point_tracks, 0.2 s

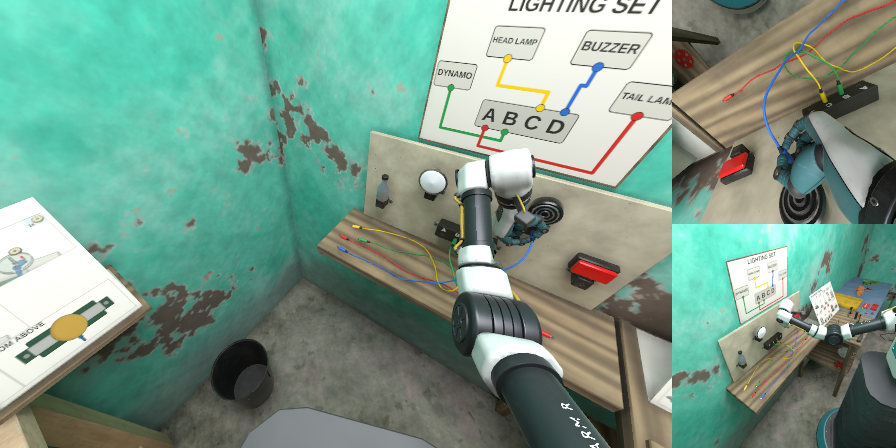R 478 35 604, 90 39 19, -38 51 77, 0, tips 18 35 106, 19 56 108, 7 45 63, -10 43 56, -22 42 51. Base. Head 13 41. Camera 649, -1 -73 -68
0: (494.8, 217.7, 0.581)
1: (538.0, 235.5, 0.596)
2: (529.7, 239.4, 0.612)
3: (0.018, 0.035, 0.106)
4: (0.019, 0.056, 0.108)
5: (0.007, 0.045, 0.063)
6: (-0.010, 0.043, 0.056)
7: (-0.022, 0.042, 0.051)
base: (0.000, 0.000, 0.000)
head: (0.219, 0.714)

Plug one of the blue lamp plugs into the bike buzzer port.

0: (495.6, 214.8, 0.584)
1: (538.5, 232.4, 0.599)
2: (530.3, 236.3, 0.615)
3: (0.020, 0.056, 0.093)
4: (0.023, 0.037, 0.094)
6: (-0.010, 0.044, 0.056)
7: (-0.021, 0.041, 0.051)
head: (0.219, 0.716)
